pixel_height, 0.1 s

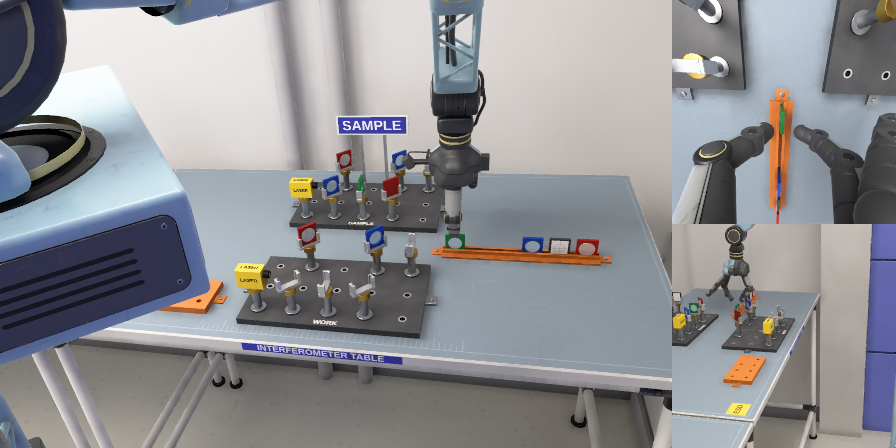R 183 653 1058, 1 100 6, 23 -6 97, 26, tips 0 -26 175, 30 122 160, 0 24 178, -30 124 157. Base. Camera 737, -5 52 85, 100 10 0

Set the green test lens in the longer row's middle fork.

R454219083500500499501t500500500i500504496m500499500r500499501 B500500500
